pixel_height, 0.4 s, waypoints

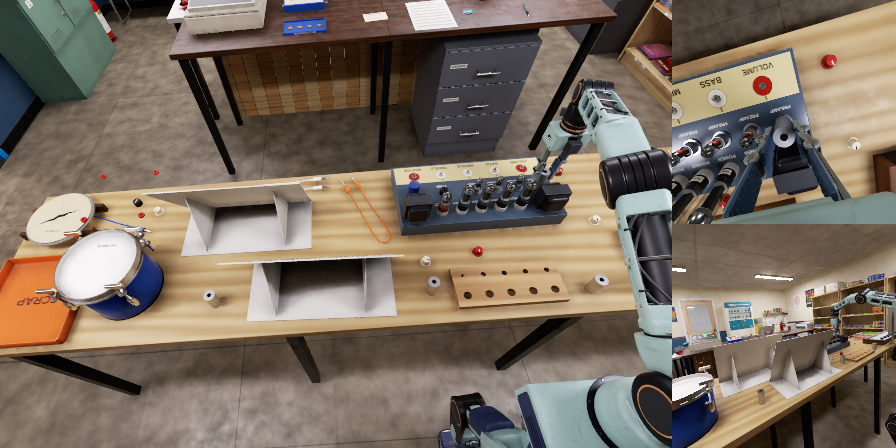R 593 830 744, 2 100 1, 100 -2 5, 31. Base. Camera 945, -5 82 57, 100 6 0

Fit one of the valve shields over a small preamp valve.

R541175104500500500491 B500500500
